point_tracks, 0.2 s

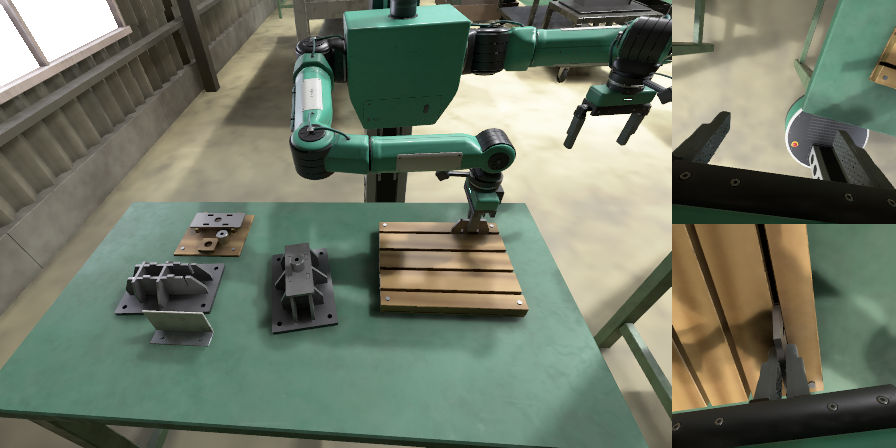R 334 2 843, 6 73 68, 8 -68 73, 6. L 590 -189 777, 6 72 69, -100 6 2, 110. Base. Camera 1476, -6 -73 -68
0: (481.9, 184.4, 0.761)
1: (471.7, 227.3, 0.834)
2: (469.5, 220.2, 0.852)
10: (622.8, 86.8, 0.694)
11: (566.2, 141.5, 0.778)
12: (624.2, 137.7, 0.775)
base: (0.000, 0.000, 0.000)

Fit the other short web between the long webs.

0: (481.8, 184.3, 0.762)
1: (471.2, 226.4, 0.836)
2: (469.5, 220.7, 0.851)
10: (622.8, 86.8, 0.694)
11: (566.2, 141.4, 0.777)
12: (624.1, 137.8, 0.775)
